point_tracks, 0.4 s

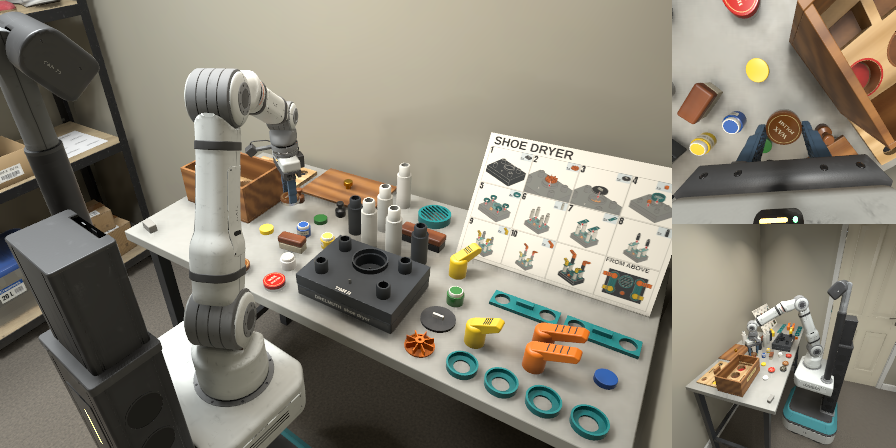R -125 -83 1354, 4 83 56, -35 -52 78, 50. Base. Camera 752, -4 -83 -55
0: (284.5, 152.6, 1.286)
1: (292.5, 198.7, 1.326)
2: (285.4, 186.6, 1.381)
base: (0.000, 0.000, 0.000)

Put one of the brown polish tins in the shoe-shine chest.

0: (262.8, 114.8, 1.279)
1: (271.0, 161.5, 1.323)
2: (265.4, 152.6, 1.369)
